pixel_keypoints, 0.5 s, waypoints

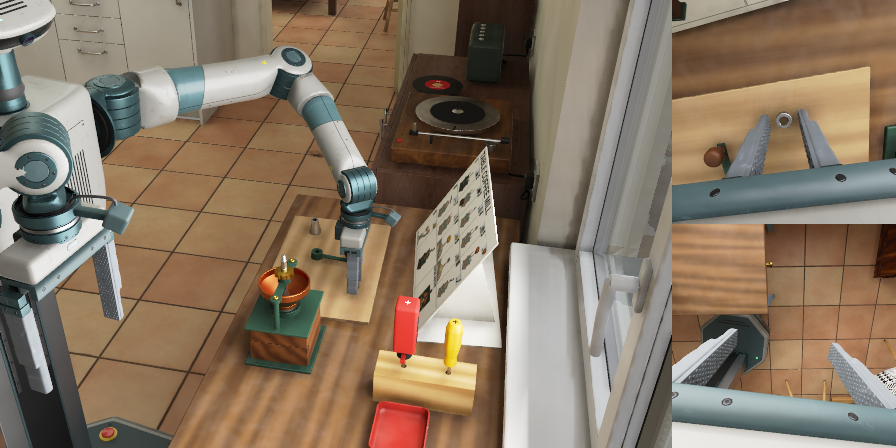R -313 145 917, -1 84 54, -36 50 -79, 128. L 42 135 1751, -1 84 54, -20 53 -82, 40. Base. Camera 1080, 1 -84 -54

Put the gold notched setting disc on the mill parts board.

R225557500280623500203737500 L511442437508525439512503440 B500500500
